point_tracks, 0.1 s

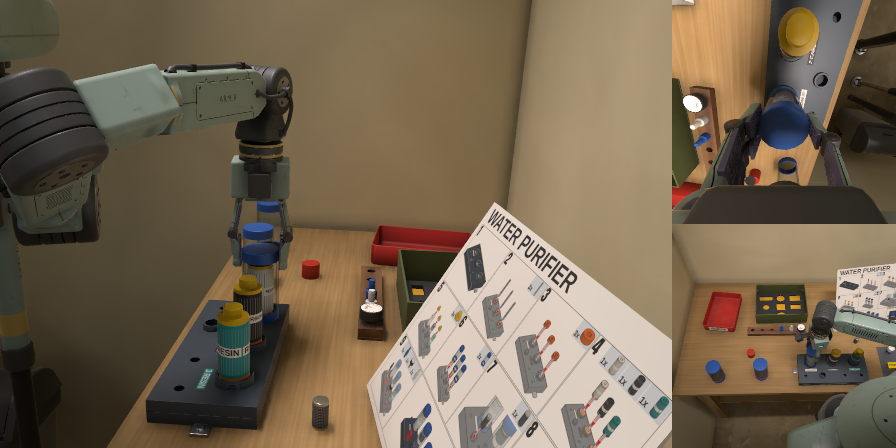R -115 46 948, -4 96 29, -100 -2 -8, 56. Base. Camera 459, 4 -96 -29
0: (260.0, 176.2, 0.913)
1: (284.3, 253.7, 0.951)
2: (234.2, 252.9, 0.944)
base: (0.000, 0.000, 0.000)

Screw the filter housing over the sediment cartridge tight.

0: (259.8, 176.4, 0.912)
1: (288.1, 254.0, 0.950)
2: (230.0, 253.0, 0.943)
